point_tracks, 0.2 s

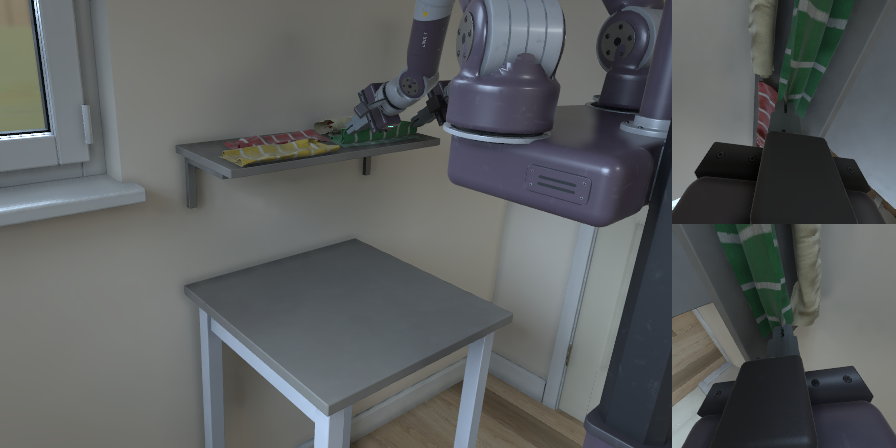R 207 -258 1417, -55 30 78, -33 -94 13, 3. L 40 -220 1284, -55 29 79, 33 94 -12, 2. Base. Camera 1407, 5 -94 -35
0: (451.6, 97.4, 1.323)
1: (419.2, 124.1, 1.415)
2: (416.0, 115.9, 1.418)
10: (385.2, 102.0, 1.189)
11: (354.3, 130.9, 1.282)
12: (351.0, 121.8, 1.285)
base: (0.000, 0.000, 0.000)

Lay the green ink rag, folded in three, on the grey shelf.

0: (450.6, 102.3, 1.328)
1: (418.2, 128.0, 1.420)
2: (415.4, 120.8, 1.423)
10: (384.4, 107.3, 1.194)
11: (353.5, 135.1, 1.287)
12: (350.6, 127.1, 1.290)
